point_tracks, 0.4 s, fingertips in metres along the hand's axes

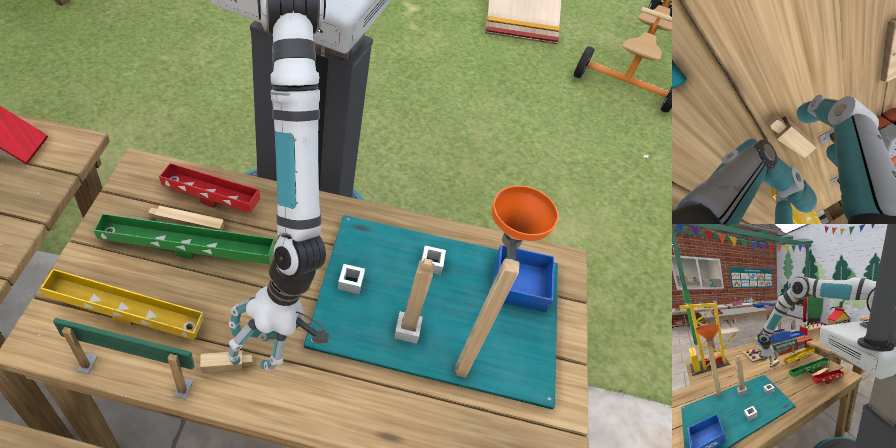R -144 236 1231, -33 75 58, -94 -21 -27, 76, tips 0 28 100, 32 -11 147, 33 45 146, -33 44 147, -33 -10 147. Base. Camera 1193, 6 -62 -78
0: (277.0, 304.3, 1.161)
1: (283.7, 350.4, 1.244)
2: (234.6, 342.7, 1.217)
3 thumb: (0.000, 0.028, 0.100)
4 index: (0.032, -0.011, 0.147)
5 middle: (0.033, 0.045, 0.146)
6 ring: (-0.033, 0.044, 0.147)
7 little: (-0.033, -0.010, 0.147)
base: (0.000, 0.000, 0.000)

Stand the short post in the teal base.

0: (264.6, 313.9, 1.153)
1: (268.4, 348.5, 1.254)
2: (220.0, 343.3, 1.218)
4 index: (0.033, -0.011, 0.147)
6 ring: (-0.033, 0.045, 0.147)
7 little: (-0.032, -0.010, 0.147)
